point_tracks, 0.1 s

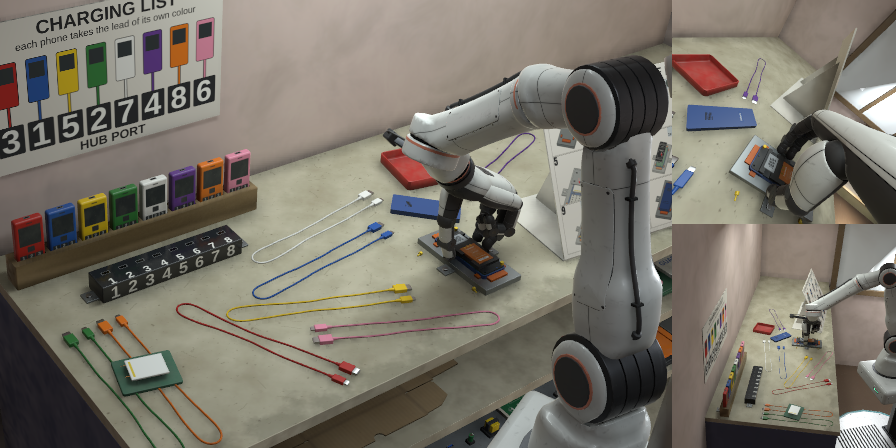R 226 32 1937, -7 82 57, 79 -31 53, 58, tips 21 27 177, 33 106 178, 9 106 178, -14 57 94, -30 55 85. Camera 1139, 8 -82 -57
0: (475.2, 183.7, 1.868)
1: (449.1, 248.9, 1.916)
2: (481.9, 234.7, 1.957)
3: (0.021, 0.027, 0.177)
4: (0.033, 0.106, 0.178)
5: (0.009, 0.106, 0.178)
6: (-0.014, 0.057, 0.094)
7: (-0.030, 0.055, 0.085)

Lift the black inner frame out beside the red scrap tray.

0: (475.3, 183.9, 1.868)
1: (450.7, 248.5, 1.918)
2: (480.6, 235.5, 1.955)
3: (0.021, 0.032, 0.177)
4: (0.033, 0.101, 0.178)
5: (0.009, 0.101, 0.178)
